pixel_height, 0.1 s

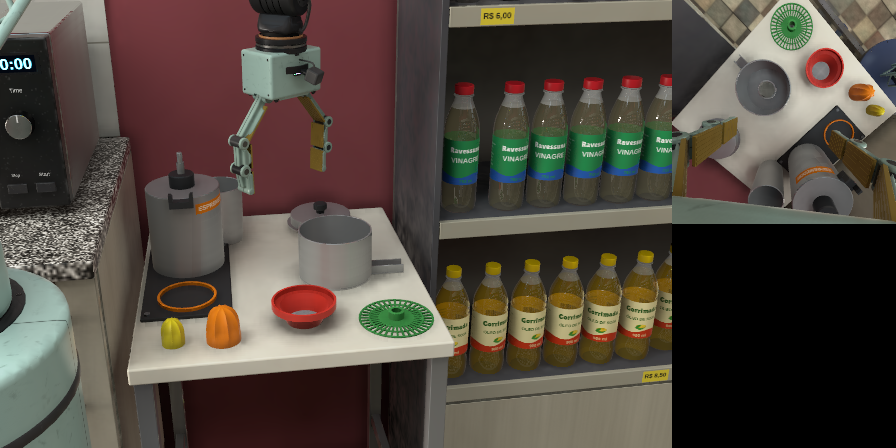R -101 508 1392, -2 100 -1, -70 -2 -72, 166. Camera 703, 0 40 92, 100 1 0

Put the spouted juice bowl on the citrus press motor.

R308197158501488498500
